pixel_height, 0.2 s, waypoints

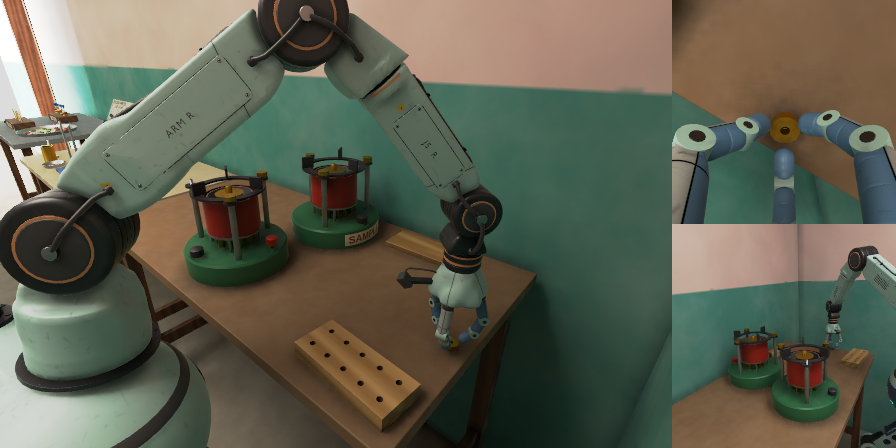R 199 475 527, 0 100 0, 58 0 81, 28, tips 0 -21 147, 19 11 147, -19 11 147. Base. Camera 506, -1 43 90, 100 2 0

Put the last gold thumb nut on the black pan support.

R449340017500500500492t500503500i496497499m504498499 B500500500
